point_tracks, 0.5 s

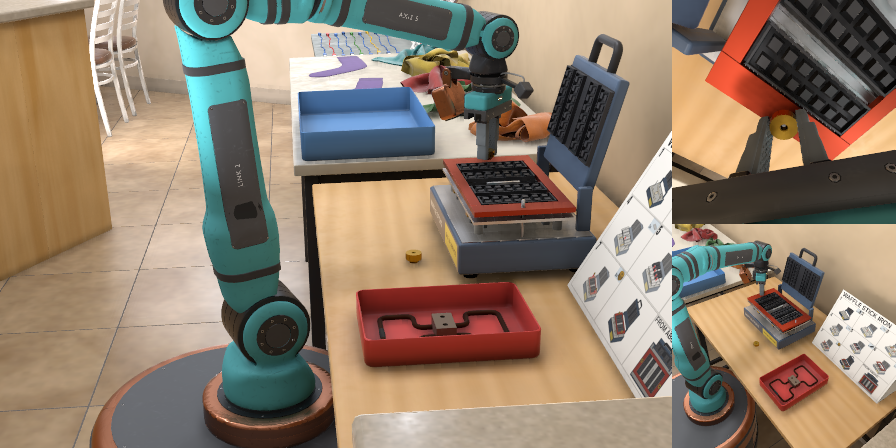R 295 -143 1776, 3 94 35, -59 30 -75, 26. Camera 639, -3 -94 -35
0: (487.8, 89.2, 1.734)
1: (491.6, 147.1, 1.793)
2: (480.6, 152.8, 1.758)

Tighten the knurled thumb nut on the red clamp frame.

0: (487.3, 89.5, 1.733)
1: (491.2, 150.3, 1.773)
2: (480.9, 149.9, 1.778)
